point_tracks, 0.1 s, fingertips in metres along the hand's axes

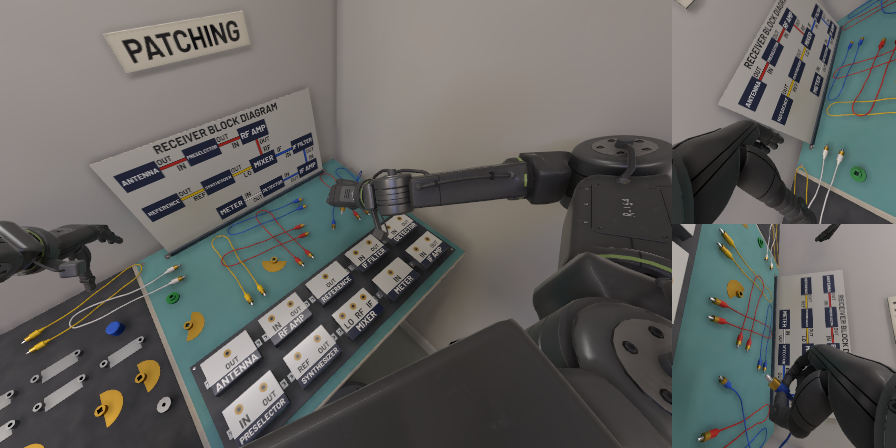R 19 -53 625, 6 2 100, -98 -16 6, 1, tips 15 28 90, 16 47 91, 6 38 53, -9 36 47, -18 35 43. L -436 70 457, -17 63 76, 11 77 -62, 81, tips 13 10 103, 18 -89 104, 3 -90 105, -11 -90 102, -24 -88 86. Base. Head -22 51. Camera 1453, 0 -63 -78
0: (340.7, 196.1, 0.505)
1: (346.5, 202.9, 0.624)
2: (338.3, 201.6, 0.625)
3 thumb: (0.015, 0.028, 0.090)
4 index: (0.016, 0.047, 0.091)
5 middle: (0.006, 0.038, 0.053)
6 ring: (-0.009, 0.036, 0.047)
7 little: (-0.018, 0.035, 0.043)
10: (58.8, 218.9, 0.367)
11: (88.8, 285.2, 0.426)
12: (114.6, 238.4, 0.489)
13 thumb: (0.013, 0.010, 0.103)
14 index: (0.018, -0.089, 0.104)
15 middle: (0.003, -0.090, 0.105)
16 ring: (-0.011, -0.090, 0.102)
17 little: (-0.024, -0.088, 0.086)
base: (0.000, 0.000, 0.000)
head: (-0.377, 0.891)

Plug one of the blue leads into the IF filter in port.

0: (353.1, 238.7, 0.516)
1: (356.4, 226.1, 0.632)
2: (348.7, 225.5, 0.633)
3 thumb: (0.016, 0.040, 0.085)
4 index: (0.019, 0.034, 0.082)
